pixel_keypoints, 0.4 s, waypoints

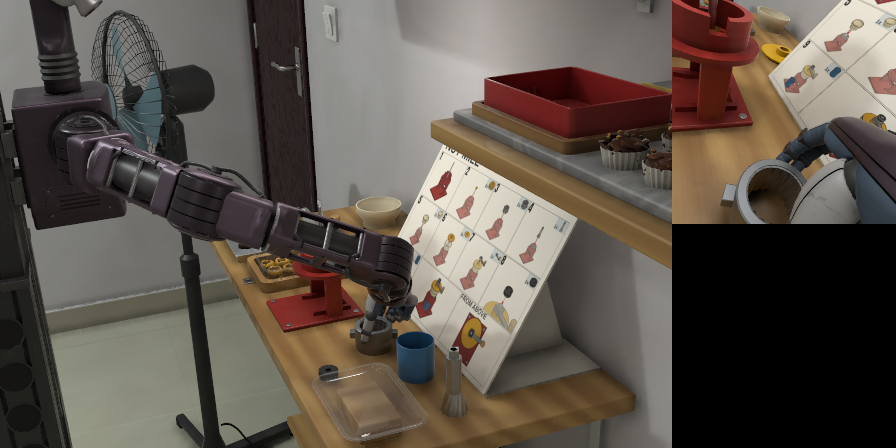R 61 162 1325, -25 84 49, 44 -35 83, 56, tips 12 4 104, 20 73 105, 5 73 105, -9 33 56, -18 33 50. Base. Camera 666, -6 -93 -36

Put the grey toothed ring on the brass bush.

R557538496528643503543619491t503538492i499481498m500483496r500500497l501501498 B500500500
